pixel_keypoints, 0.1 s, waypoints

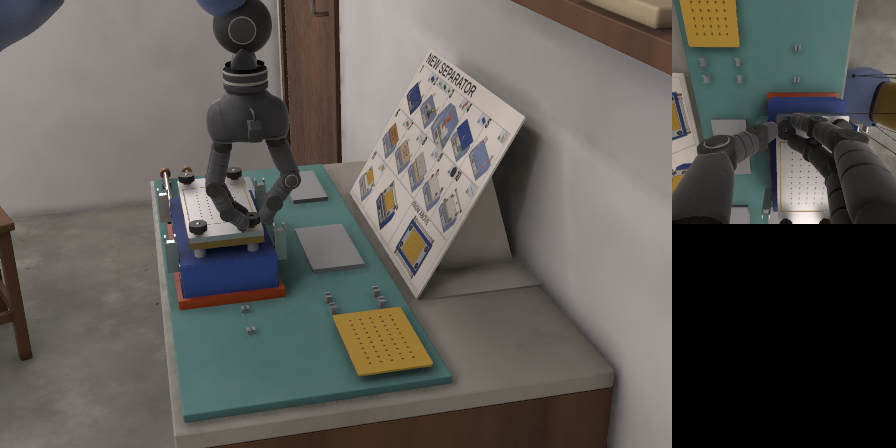R -117 -19 1311, 2 91 41, -99 8 -14, 13, tips 0 -19 177, 15 17 178, -15 16 178. Base. Camera 650, -2 -91 -41

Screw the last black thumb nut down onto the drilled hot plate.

R412360498423483495409480502t500509496i500494497m500493498
